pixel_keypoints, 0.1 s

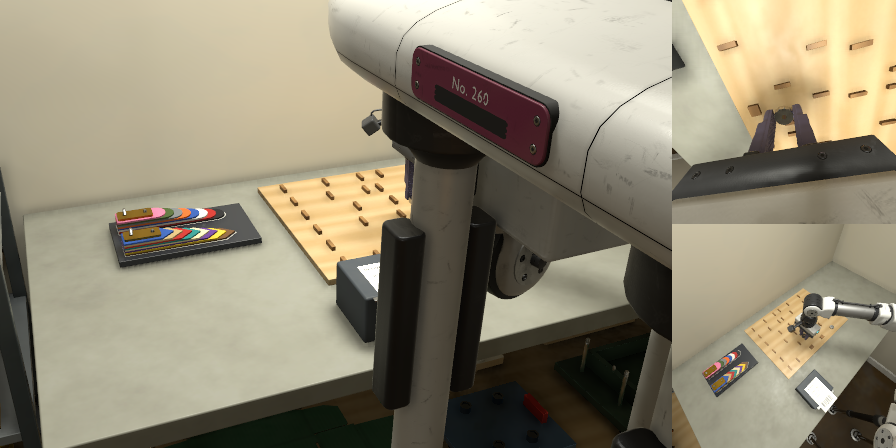R 138 -48 1282, -1 89 45, -37 -42 83, 25. Base. Camera 620, 1 -89 -45

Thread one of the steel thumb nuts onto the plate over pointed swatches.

R549361493550466496543455490
